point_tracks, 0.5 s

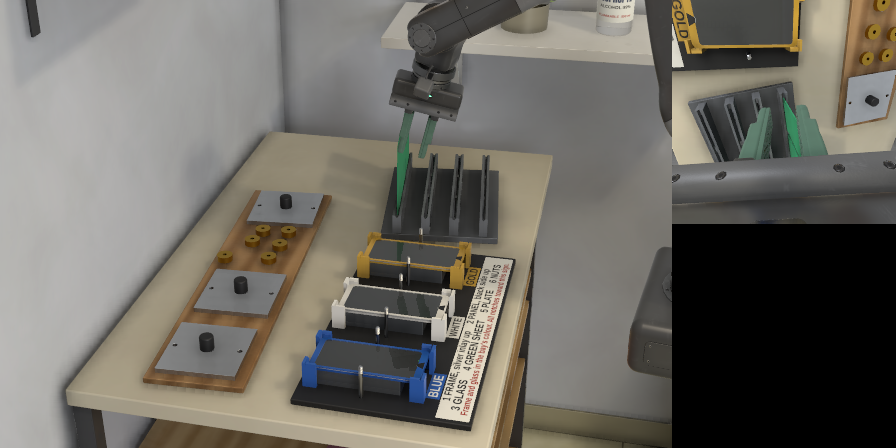R 127 -127 1852, -20 83 52, -97 -26 5, 24. Base. Camera 948, -2 -88 -47
0: (429.3, 80.7, 1.790)
1: (424.8, 149.4, 1.851)
2: (399.0, 142.6, 1.853)
base: (0.000, 0.000, 0.000)

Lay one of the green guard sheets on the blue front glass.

0: (399.9, 47.5, 1.859)
1: (411.7, 115.2, 1.912)
2: (386.0, 114.1, 1.918)
